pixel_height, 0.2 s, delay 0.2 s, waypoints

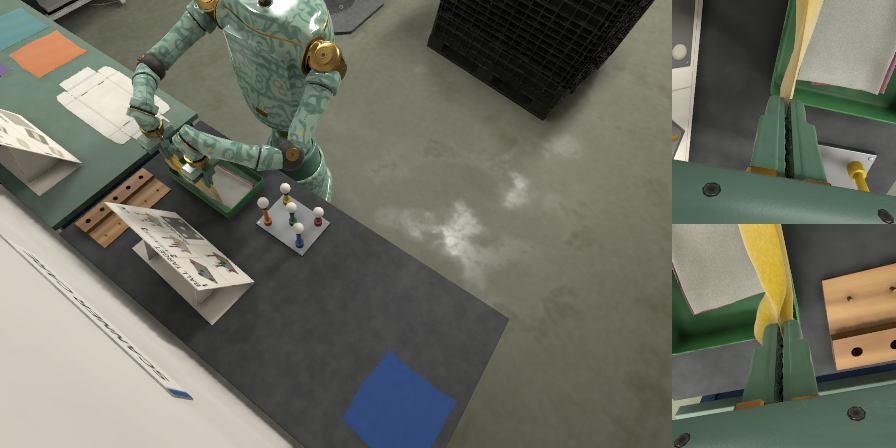R -547 1043 823, 0 100 1, -59 1 -81, 2. L -387 1040 706, -1 100 -1, 59 1 80, 2. Base. Camera 1227, 3 88 47, 100 -4 0

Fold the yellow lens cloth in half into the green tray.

R172159148500501499498 L211187152500500500498 B500500500
